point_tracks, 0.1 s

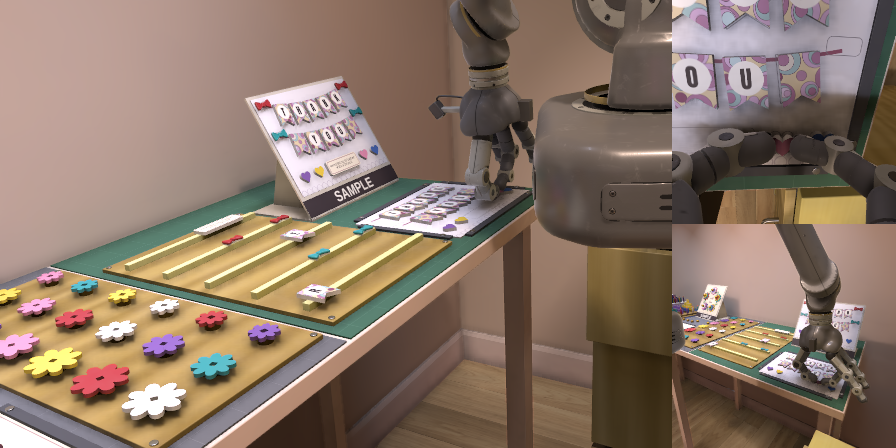R 260 -52 1142, 15 92 37, 57 -39 73, 10, tips 0 -19 158, 30 116 163, 0 15 160, -30 116 164. Camera 321, -9 -95 -30
0: (490.7, 118.8, 1.098)
1: (491.7, 194.1, 1.131)
2: (499.3, 187.5, 1.153)
3: (0.000, -0.019, 0.158)
4: (0.030, 0.116, 0.163)
5: (0.000, 0.015, 0.160)
6: (-0.030, 0.116, 0.164)

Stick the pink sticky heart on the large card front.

0: (490.9, 121.1, 1.098)
1: (492.3, 196.0, 1.132)
2: (499.0, 190.1, 1.152)
3: (0.000, -0.018, 0.157)
4: (0.030, 0.117, 0.164)
5: (0.000, 0.013, 0.159)
